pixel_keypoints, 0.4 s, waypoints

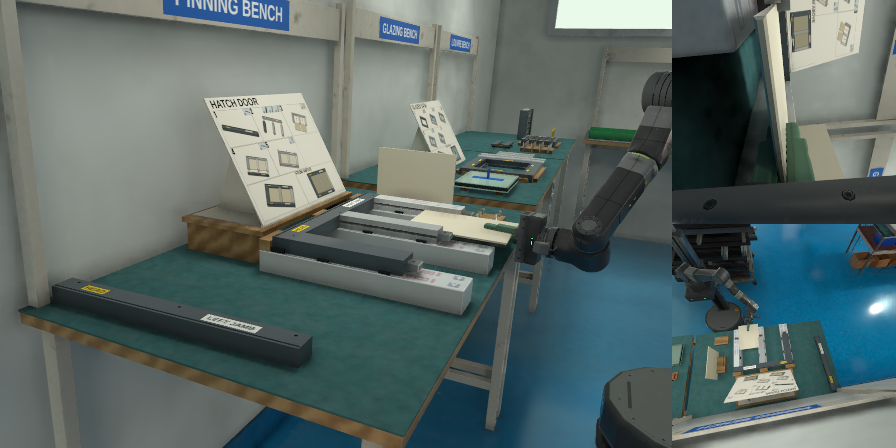R 363 13 1305, -81 -20 55, 4 -96 -28, 4. Base. Camera 1202, 4 -96 -28

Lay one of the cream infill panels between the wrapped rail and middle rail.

R666515528617504525618493527 B500500500
